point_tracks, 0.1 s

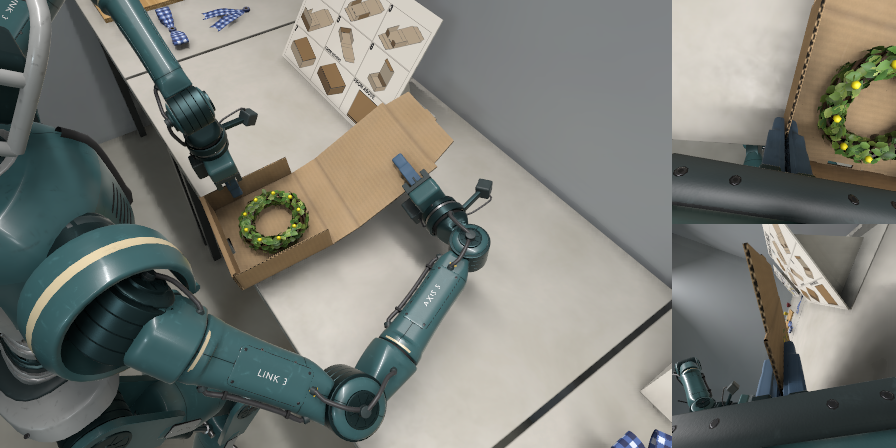R 119 -111 861, -44 -72 54, 46 34 82, 2. L -197 -68 919, 16 53 83, 44 72 -54, 2. Base. Camera 1616, 1 -60 -80
0: (436.7, 208.2, 0.796)
1: (398.1, 159.3, 0.852)
2: (402.3, 164.7, 0.870)
10: (210.6, 147.1, 0.819)
11: (235.6, 191.9, 0.913)
12: (231.9, 184.1, 0.925)
base: (0.000, 0.000, 0.000)

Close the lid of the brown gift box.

0: (434.0, 203.2, 0.783)
1: (394.6, 154.7, 0.840)
2: (399.6, 158.9, 0.856)
10: (216.1, 146.2, 0.823)
11: (239.4, 191.1, 0.917)
12: (236.0, 184.2, 0.928)
